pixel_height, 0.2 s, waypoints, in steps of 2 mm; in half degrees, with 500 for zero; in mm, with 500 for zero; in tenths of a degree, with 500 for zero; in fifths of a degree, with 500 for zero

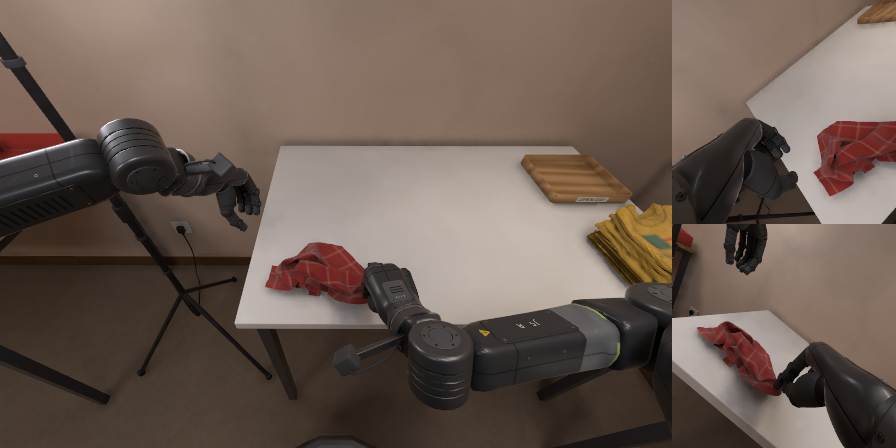R 61 479 278, -12 92 38, -17 -40 90, 0, tips 9 53 120, 21 47 125, 4 63 123, -13 52 122, -27 54 109. L -170 386 392, 17 98 -5, -26 0 -97, 29, tips 15 -25 124, 21 -69 125, 4 -69 126, -12 -70 122, -28 -72 109. Base. Head 0 42. Camera 1349, 0 72 69, 100 0 0

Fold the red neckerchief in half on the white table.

R366281446495500500500t511528482i498478488m500495498r500500500l500500500 L247216481500500500501t500500500i500500500m500500500r500500500l500500500 B500500500 E499500
